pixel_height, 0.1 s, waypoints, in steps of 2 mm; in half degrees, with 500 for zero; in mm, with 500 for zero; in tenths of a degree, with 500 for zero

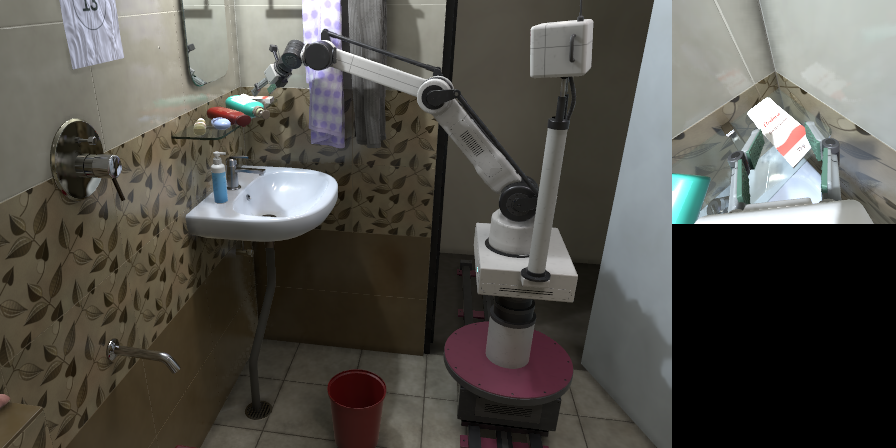R -283 371 2141, -55 60 57, 72 0 69, 62. Base. Camera 1567, 0 40 92, 100 1 0

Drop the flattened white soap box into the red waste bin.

R261090599503483503534 B500500500
